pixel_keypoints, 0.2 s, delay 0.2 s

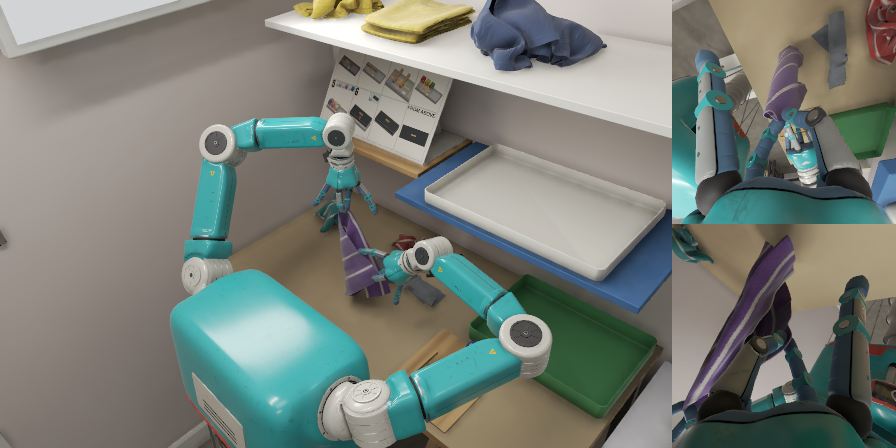R 108 133 1406, -51 31 80, -65 47 -60, 0, tips 0 -5 125, 81 0 120, 0 7 128, -76 0 122. L 25 -42 1400, 8 81 58, 33 -57 75, 0, tips 0 6 122, 83 0 119, 0 -7 121, -75 0 122. Base. Camera 1153, -8 -80 -59

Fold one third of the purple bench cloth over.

R569547490546569491541575491t500522485i504500497m500466477r500500500 L503413506509471505505477507t500485490i502500498m500519487r500500500
